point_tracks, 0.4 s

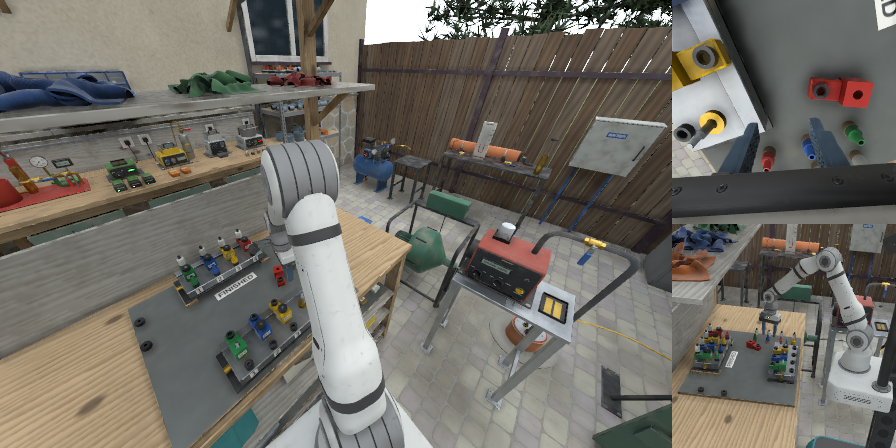R -173 170 800, 0 81 58, -51 -50 70, 52. Base. Camera 728, 0 -81 -58
0: (281.7, 245.4, 0.730)
1: (290.0, 277.7, 0.775)
2: (282.7, 264.5, 0.825)
base: (0.000, 0.000, 0.000)

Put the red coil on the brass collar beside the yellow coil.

0: (274.0, 239.2, 0.782)
1: (288.0, 265.0, 0.847)
2: (270.2, 262.2, 0.858)
